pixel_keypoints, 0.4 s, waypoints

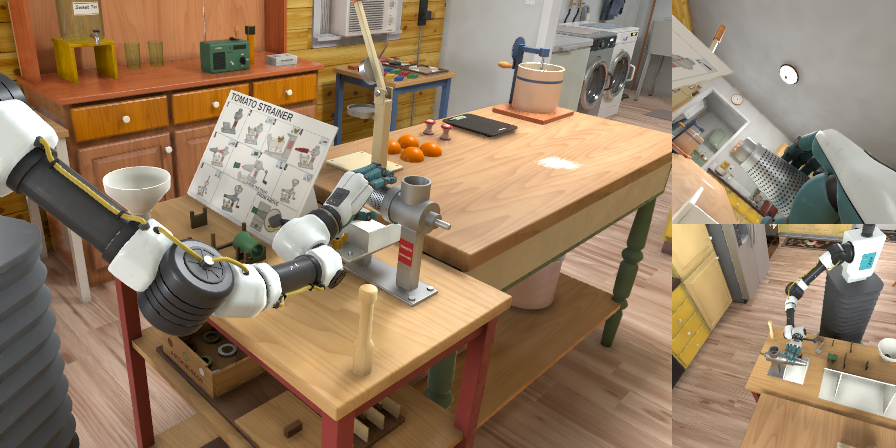R 79 -55 1172, 68 8 72, 22 -97 -11, 60, tips 15 9 124, 21 84 126, 4 84 125, -13 84 121, -27 86 110. Base. Camera 620, 4 -90 -43

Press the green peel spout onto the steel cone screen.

R495446496533484496541430496t500501500i500500500m500500500r500500500l500500500 B500500500
